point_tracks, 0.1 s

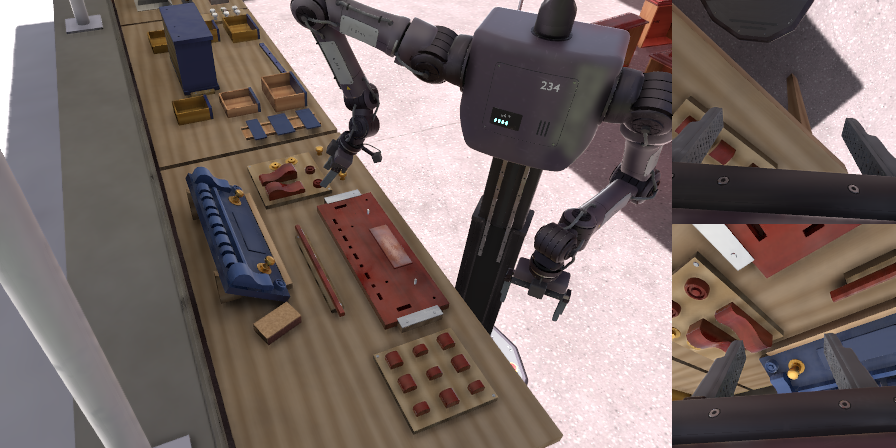R -28 -147 1575, -50 58 64, -11 70 -71, 72. L 453 191 1244, -1 73 68, 89 32 -33, 110. Base. Camera 1137, 1 -73 -68
0: (346.4, 146.3, 1.498)
1: (327.3, 163.8, 1.607)
2: (323.6, 183.4, 1.542)
10: (542.6, 270.0, 1.162)
11: (557.1, 314.8, 1.223)
12: (501.0, 294.4, 1.266)
base: (0.000, 0.000, 0.000)

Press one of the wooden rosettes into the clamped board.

0: (352.6, 135.3, 1.534)
1: (333.1, 150.0, 1.646)
2: (325.4, 167.9, 1.582)
10: (542.7, 269.9, 1.163)
11: (557.1, 314.7, 1.223)
12: (501.1, 294.3, 1.266)
